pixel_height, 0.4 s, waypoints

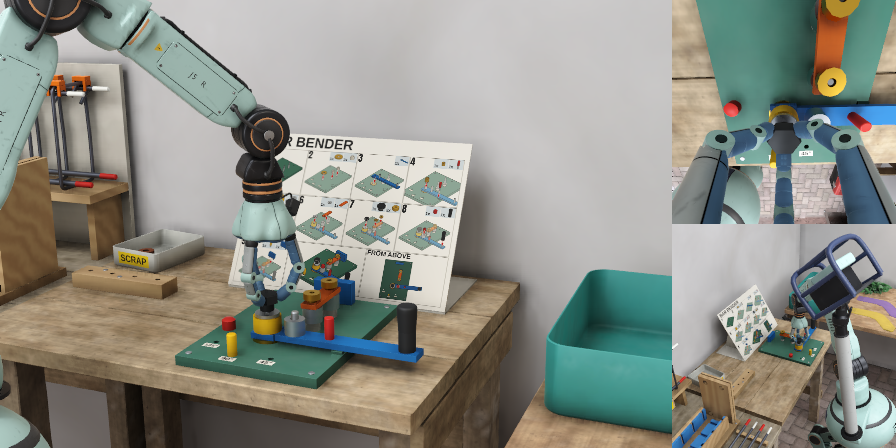R -117 495 1427, 0 100 0, 56 0 -83, 26, tips 0 -20 147, 18 9 146, -19 11 146. Base. Camera 570, -1 26 96, 100 2 0

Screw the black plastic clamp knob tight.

R267292076499594499485t500522489i473489483m523484485 B500500500
